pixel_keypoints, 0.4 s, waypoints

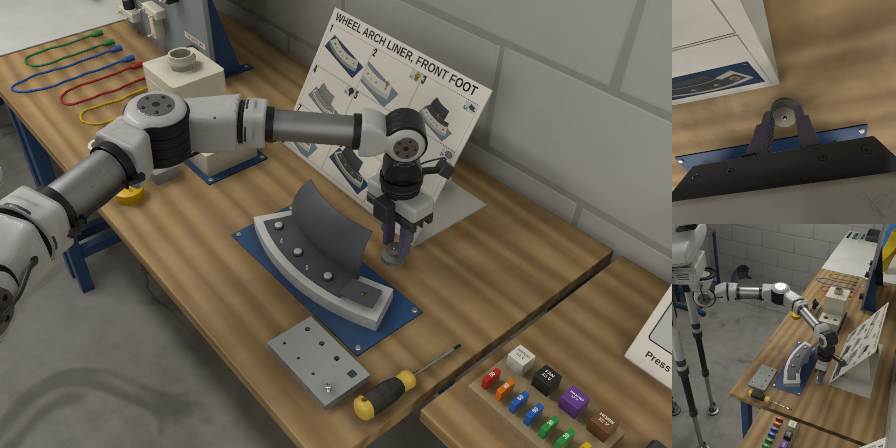R 105 33 1152, 1 75 66, 64 51 -58, 29. Base. Camera 814, 0 -75 -66

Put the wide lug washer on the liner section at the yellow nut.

R557398417548484416558493430 B500500500
